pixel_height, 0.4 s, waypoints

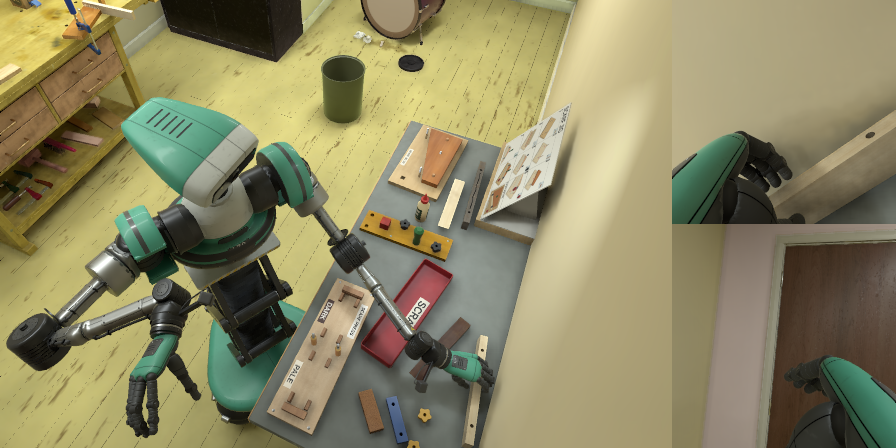R -293 894 234, 34 57 -75, -40 -63 -67, 96, tips 15 -12 123, 21 106 124, 4 106 125, -13 107 122, -28 104 102. L 394 1329 413, 44 89 -14, -85 46 27, 36, tips 15 -21 124, 21 -72 125, 4 -72 125, -12 -73 122, -27 -75 110. Base. Camera 1375, 0 81 59, 100 0 0

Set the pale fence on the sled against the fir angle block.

R173409481500499500500 L473387034500500500501t500500500i500500500m500501499r500500500l500499500 B500500500
